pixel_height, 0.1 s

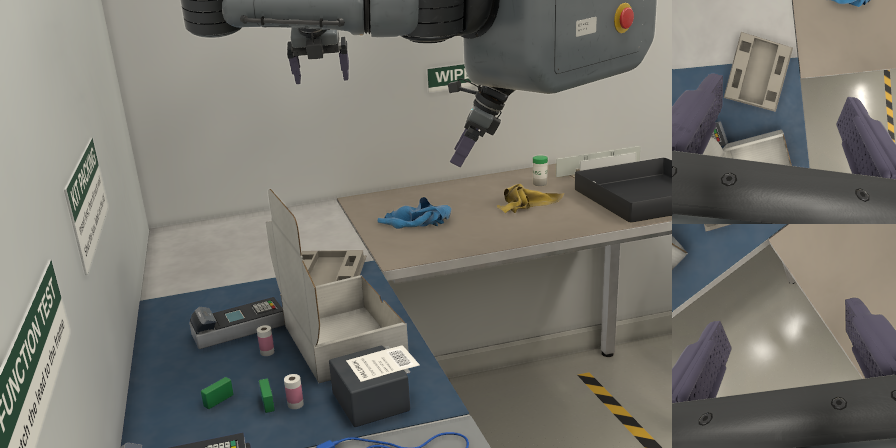R 246 499 1652, -49 86 12, 25 0 97, 94. L -58 269 1580, 4 86 50, 100 0 -8, 94. Base. Camera 797, -4 37 93, 100 10 0

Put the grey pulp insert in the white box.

R459153298 L321073528500500500500 B513493570
